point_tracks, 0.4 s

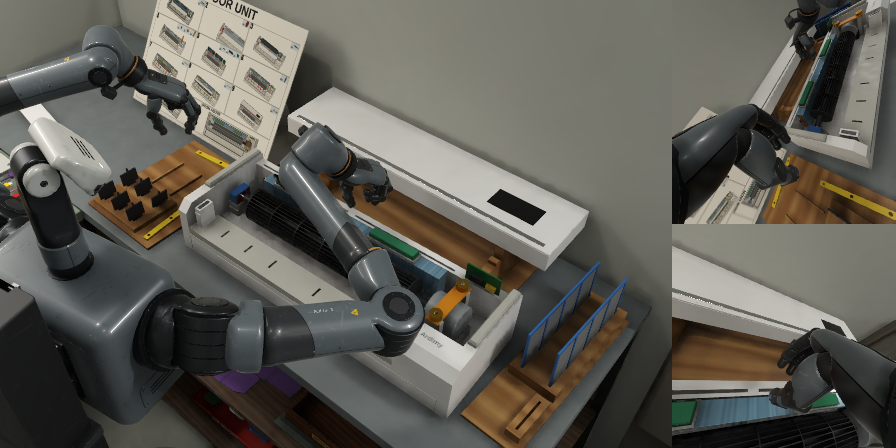R 55 -53 1485, -3 65 76, 93 -26 26, 32, tips 17 23 124, 26 71 124, 6 70 125, -13 40 66. L -340 -205 1525, 2 70 71, -98 14 -12, 35, tips 17 -21 124, 26 -73 125, 6 -73 124, -13 -41 66. Base. Camera 1165, 0 -72 -69
0: (365.4, 155.6, 1.393)
1: (350.3, 200.5, 1.478)
2: (373.3, 194.3, 1.491)
3: (0.017, 0.023, 0.124)
4: (0.026, 0.071, 0.124)
5: (0.006, 0.070, 0.125)
6: (-0.013, 0.040, 0.066)
10: (163.9, 78.4, 1.439)
11: (161.3, 127.8, 1.522)
12: (187.7, 124.5, 1.528)
13: (0.017, -0.021, 0.124)
14: (0.026, -0.073, 0.125)
15: (0.006, -0.073, 0.124)
16: (-0.013, -0.041, 0.066)
base: (0.000, 0.000, 0.000)

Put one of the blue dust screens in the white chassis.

0: (409.3, 171.8, 1.360)
1: (392.4, 216.1, 1.447)
2: (417.7, 213.6, 1.451)
6: (-0.013, 0.040, 0.067)
10: (164.0, 78.4, 1.440)
11: (161.3, 127.8, 1.522)
12: (187.8, 124.5, 1.528)
16: (-0.013, -0.041, 0.067)
